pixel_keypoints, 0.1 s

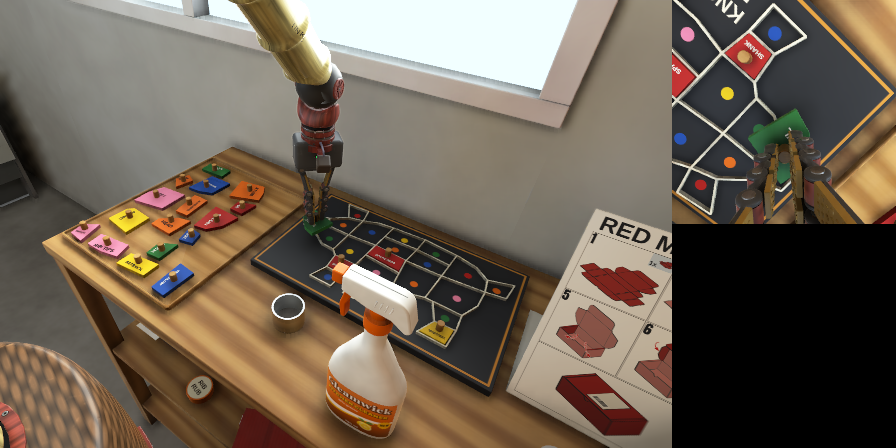R -44 -27 830, -5 78 63, -98 9 -19, 10. Base. Camera 1450, 6 -78 -63

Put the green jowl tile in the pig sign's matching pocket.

R493412511495480511486484509 B500500500
